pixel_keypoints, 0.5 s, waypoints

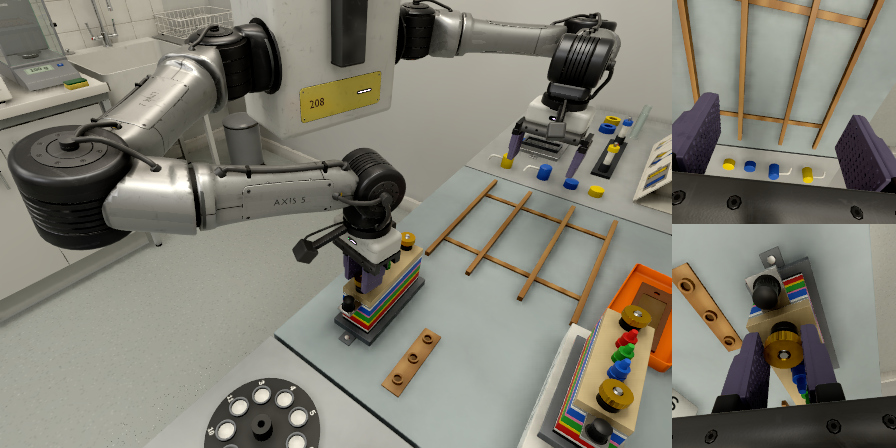R 44 82 611, -1 79 61, -64 -47 61, 28. L 383 -120 706, 0 79 62, -77 -40 50, 94. Base. Camera 1418, 0 -79 -62

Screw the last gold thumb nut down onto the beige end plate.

R530485500524580513529568488 L728306500 B500500500
